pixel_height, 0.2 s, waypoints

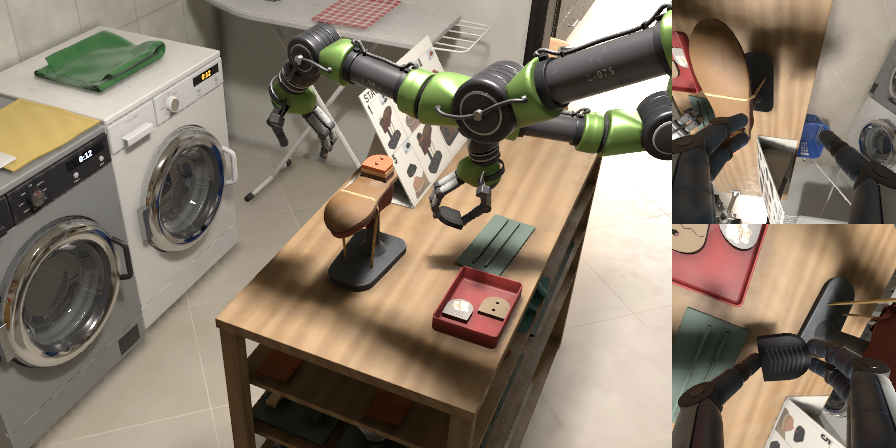R 234 885 1307, -41 91 4, -91 -41 -4, 47, tips 0 -32 145, 12 33 146, -12 33 146. L -66 726 1319, 16 97 17, -89 6 46, 78, tips 0 48 146, 12 -47 147, -12 -47 147. Base. Camera 1019, 0 57 82, 100 1 0

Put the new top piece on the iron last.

R444207149492536504486t500510498i500492499m500492499 L303143293500500500501t500500500i500500500m500500500 B500500500
